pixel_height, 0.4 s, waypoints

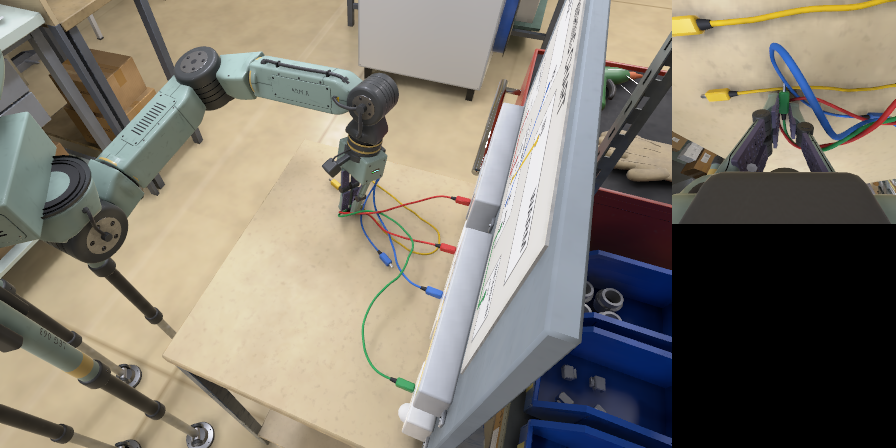R 4 688 554, -16 98 -12, 59 -1 -81, 11. Base. Camera 716, -4 81 59, 100 4 0

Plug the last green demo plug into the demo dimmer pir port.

R351184088501500500489 B500500500
